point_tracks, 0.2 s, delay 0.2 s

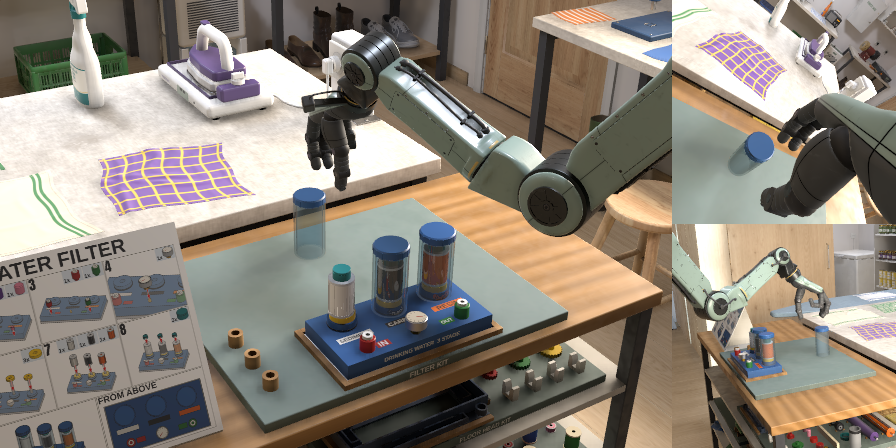R -8 -92 1634, 1 87 49, -36 -45 82, 66, tips 19 13 148, 31 99 150, 8 99 150, -13 49 80. Base. Camera 927, 0 -87 -49
0: (329.3, 102.3, 1.576)
1: (339.2, 179.2, 1.599)
2: (321.2, 158.5, 1.670)
3: (0.019, 0.013, 0.148)
4: (0.031, 0.099, 0.150)
5: (0.008, 0.099, 0.150)
6: (-0.013, 0.049, 0.080)
base: (0.000, 0.000, 0.000)

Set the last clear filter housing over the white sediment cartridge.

0: (307.2, 110.4, 1.618)
1: (316.9, 185.1, 1.643)
2: (299.8, 164.1, 1.713)
6: (-0.013, 0.048, 0.080)
